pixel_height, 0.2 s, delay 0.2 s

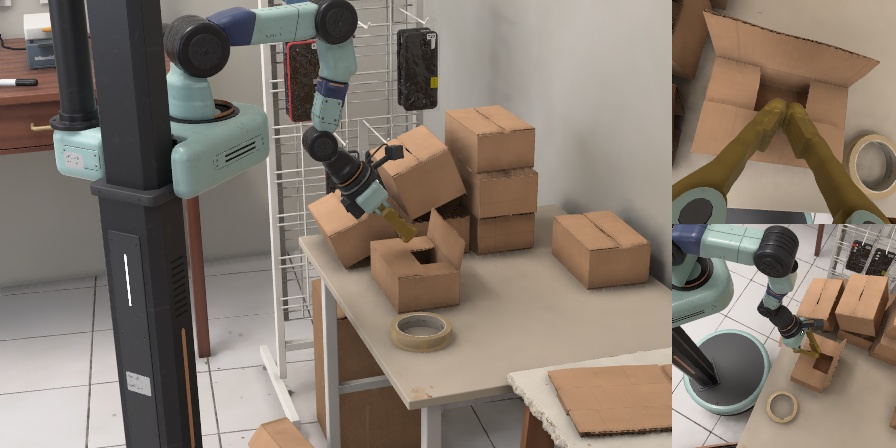R 101 722 1778, 64 76 12, 22 -3 -98, 0. Camera 834, -1 37 93, 100 3 0

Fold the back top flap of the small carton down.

R444206151505495499501
